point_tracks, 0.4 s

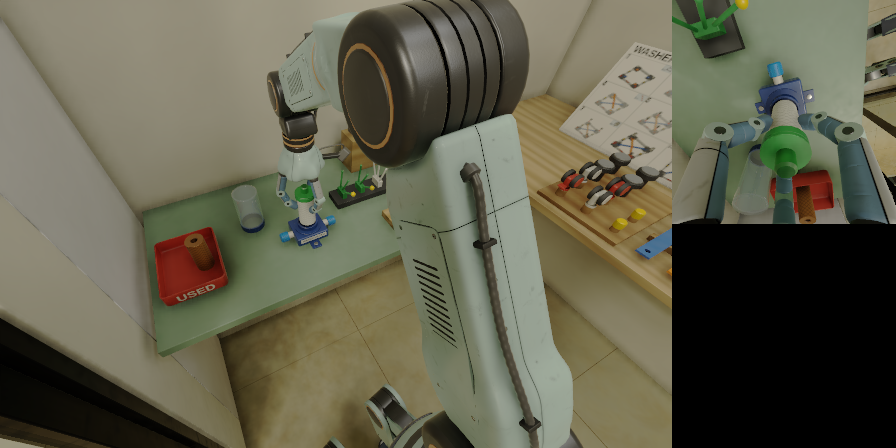R -70 -50 704, 0 69 73, -30 69 -65, 31, tips 0 -23 146, 22 13 146, -19 11 147. Camera 583, 0 -68 -73
0: (299.6, 156.4, 0.617)
1: (308.3, 193.7, 0.721)
2: (300.0, 208.3, 0.687)
3: (0.000, -0.023, 0.146)
4: (0.022, 0.013, 0.146)
5: (-0.019, 0.011, 0.147)

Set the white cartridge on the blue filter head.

0: (300.3, 163.0, 0.628)
1: (307.6, 200.8, 0.727)
2: (301.9, 211.2, 0.703)
3: (0.000, -0.013, 0.142)
4: (0.009, 0.006, 0.141)
5: (-0.006, 0.002, 0.140)
